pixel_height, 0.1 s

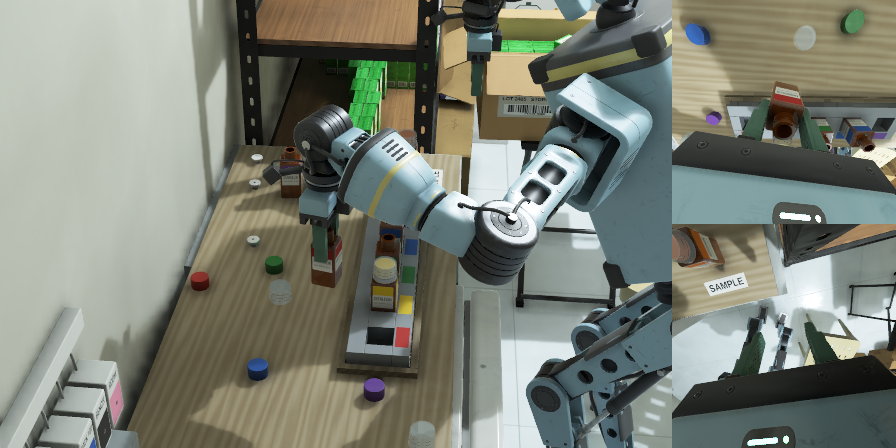R 281 922 1918, 1 100 0, 11 0 99, 56. L -24 947 1369, 0 100 0, 33 0 94, 40. Base. Camera 1102, 0 55 83, 100 1 0

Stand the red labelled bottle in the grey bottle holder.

R475082180500500500500 L342270145500488500495 B500500500
